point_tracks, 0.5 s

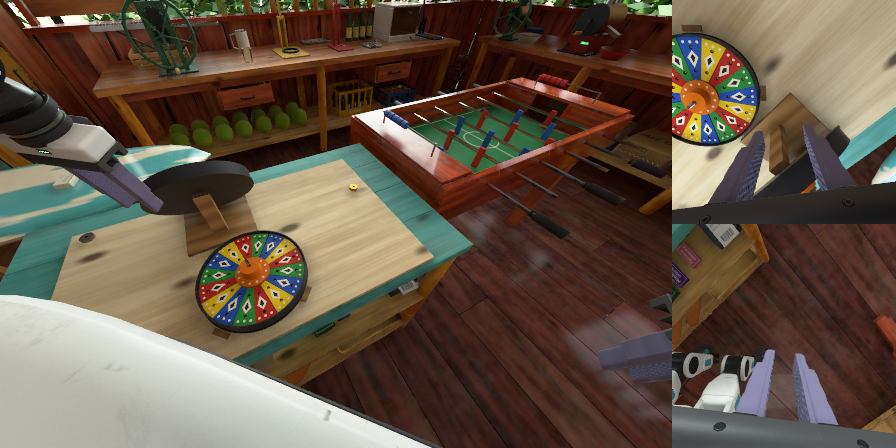R 415 202 320, 0 66 75, 92 30 -26, 25. L -390 -44 446, 0 49 87, -99 -14 8, 50. Base. Head 18 49. Camera 557, 0 -66 -75
0: (739.6, 343.4, 0.230)
1: (605.8, 357.4, 0.326)
2: (645.1, 371.9, 0.314)
10: (79.3, 155.5, 0.341)
11: (123.0, 198.5, 0.448)
12: (155.5, 203.3, 0.443)
base: (0.000, 0.000, 0.000)
head: (0.319, 0.851)

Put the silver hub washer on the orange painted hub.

0: (739.6, 343.4, 0.230)
1: (605.9, 357.5, 0.326)
2: (645.1, 371.9, 0.314)
10: (19.8, 146.6, 0.359)
11: (66.3, 191.4, 0.460)
12: (105.3, 189.5, 0.471)
